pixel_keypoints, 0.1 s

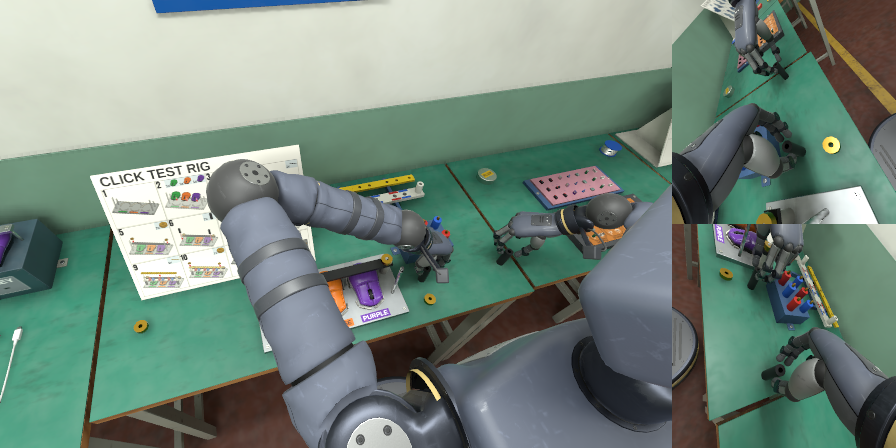R 445 67 833, -4 60 80, -92 -34 21, 26, tips 15 27 124, 24 67 125, 6 68 125, -10 40 66, -21 39 59. L 222 106 791, -5 61 79, -89 33 -30, 26, tips 15 -26 124, 24 -67 125, 6 -68 125, -10 -40 66, -21 -39 60. Base. Camera 742, 5 -61 -79

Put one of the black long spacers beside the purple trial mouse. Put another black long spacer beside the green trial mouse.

R694499511678545511663537509t500505500i500495500m500496500r500500500l501500501 L604525512582571512595562509t500496500i500504500m500505500r500500500l500500500 B500500500
